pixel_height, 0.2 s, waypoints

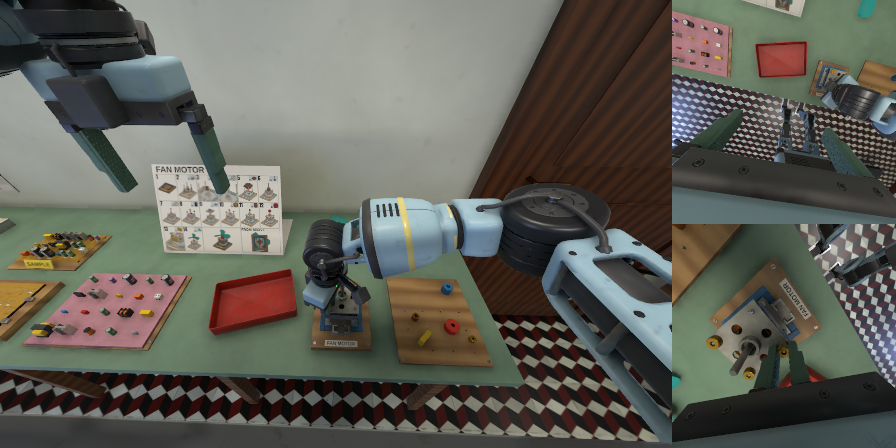R -18 499 266, 1 100 0, -45 0 -89, 14. L -201 145 239, 0 100 0, 100 0 -3, 110. Base. Head 2 42. Camera 608, 0 67 74, 100 0 0

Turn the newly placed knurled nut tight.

R327304109501555500495 L172179463500500500500 B500500500
